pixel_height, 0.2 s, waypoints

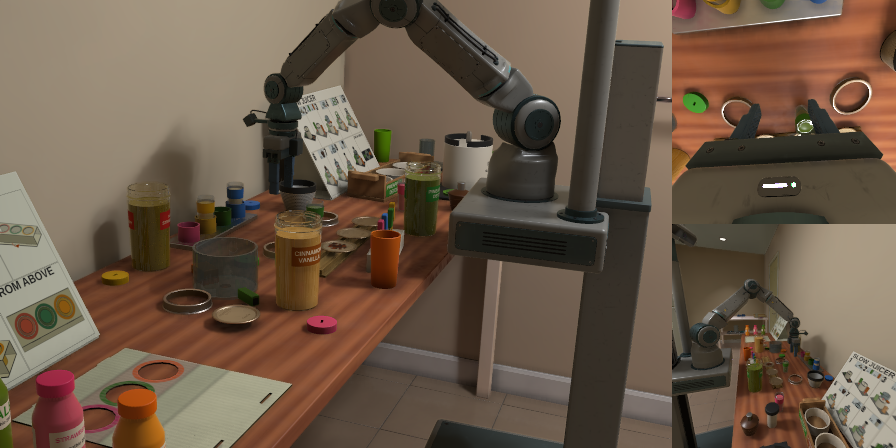R -114 447 1848, -1 100 0, 36 0 93, 68. Base. Camera 569, 1 28 96, 100 -3 0

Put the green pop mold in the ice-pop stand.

R303187116500500499500 B500500500
